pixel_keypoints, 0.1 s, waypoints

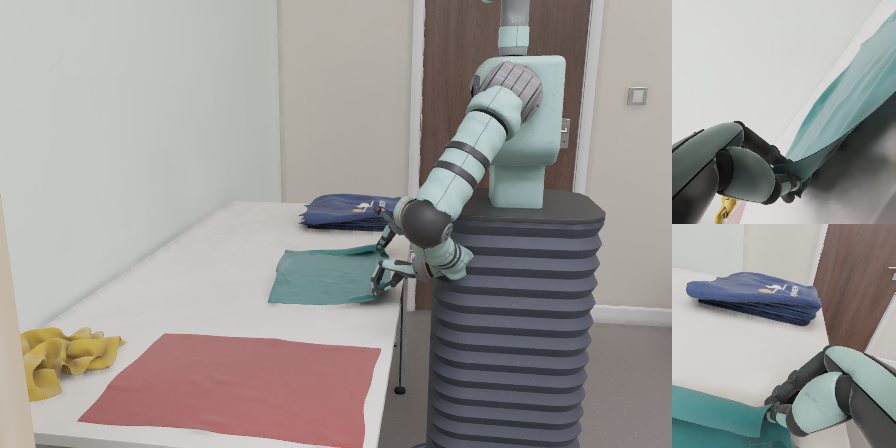R 130 64 1839, -52 74 43, 34 -28 90, 0, tips 12 33 104, 18 39 105, 3 38 105. L 94 159 1471, -53 79 29, 79 59 -16, 0, tips 14 -39 104, 19 -43 106, 4 -32 101. Base. Camera 1359, 0 -97 -25

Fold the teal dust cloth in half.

R566484503542530503544527503t503509494i499501498m500510499 L567539498542602498535594498t501495494i498502496m500483503 B500500500
